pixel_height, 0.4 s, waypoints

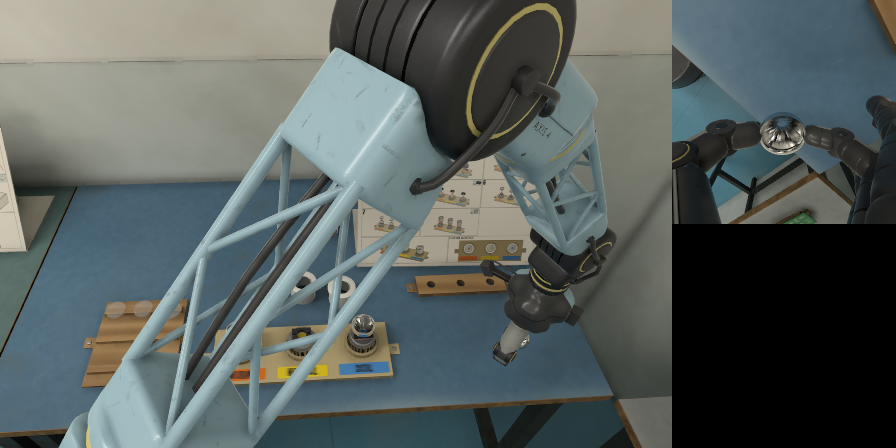R 343 762 445, 1 100 0, 66 -1 75, 40, tips 0 -34 158, 30 94 176, 0 29 160, -30 95 176. Base. Camera 873, 2 72 69, 100 -2 0

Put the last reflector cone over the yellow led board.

R428329111499500501485t500505498i500500500m500492498r500500499 B500500500
